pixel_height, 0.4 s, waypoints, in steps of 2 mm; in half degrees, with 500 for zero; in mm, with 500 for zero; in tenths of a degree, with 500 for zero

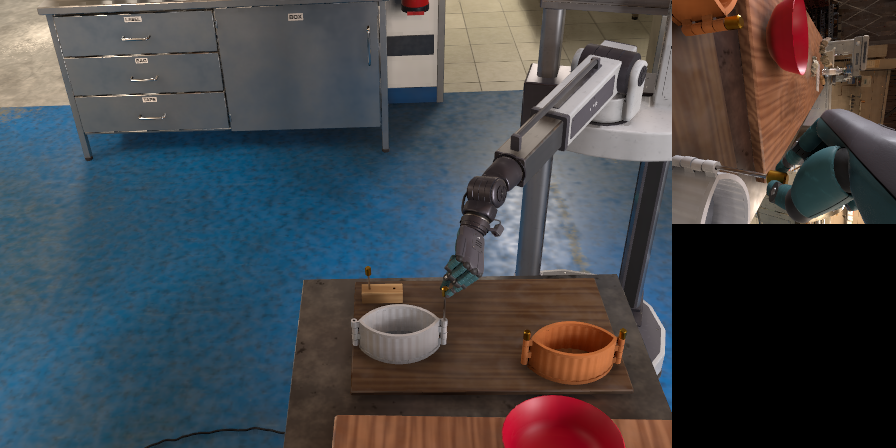R 178 1107 1334, -67 72 -17, 23 -2 -97, 0, tips 16 38 122, 16 62 122, 7 32 70, -8 28 64, -17 31 56. Base. Camera 2121, -3 57 82, 100 6 0

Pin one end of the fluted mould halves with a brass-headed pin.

R446292499501500500500t503517493i502488497m500500500r500500499l500500500 B500500500
